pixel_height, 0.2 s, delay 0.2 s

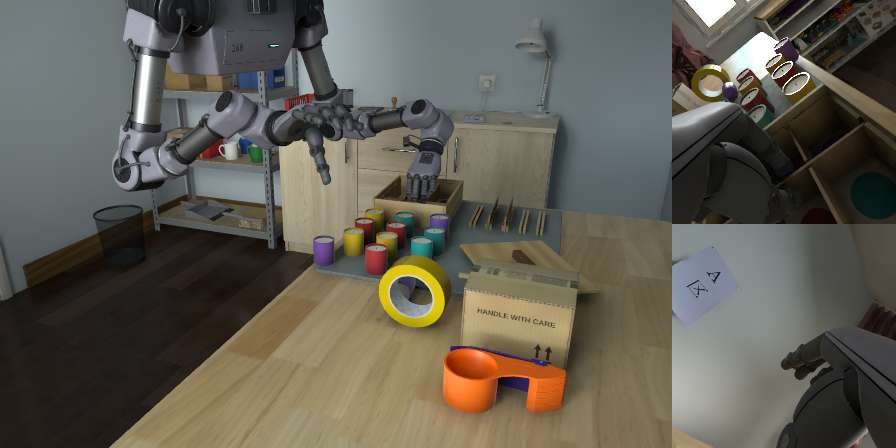R 1 200 892, 49 53 -69, 40 -84 -36, 96, tips 15 -12 123, 26 105 124, 5 106 125, -16 106 122, -40 102 103. L 201 445 1358, -6 100 -7, 42 9 90, 2, tips 15 -38 124, 21 -56 126, 5 -55 125, -12 -43 56, -28 -40 50. Base. Camera 496, -1 35 94, 100 2 0

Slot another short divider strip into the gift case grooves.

R338151296 L414202051500500500515t500508500i501493499m500491500r500503507l501503506 B500500500
